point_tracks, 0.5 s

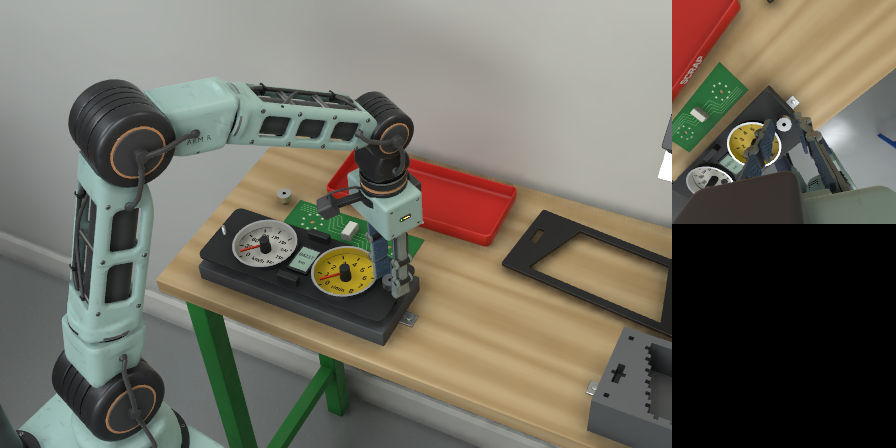R 80 73 1481, 9 71 70, 54 56 -63, 36. Base. Camera 1163, -9 -70 -70
0: (385.2, 214.2, 1.397)
1: (378.5, 261.6, 1.499)
2: (400.5, 284.3, 1.464)
base: (0.000, 0.000, 0.000)

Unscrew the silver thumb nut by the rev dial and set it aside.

0: (384.6, 214.4, 1.397)
1: (398.5, 260.1, 1.497)
2: (380.1, 285.8, 1.465)
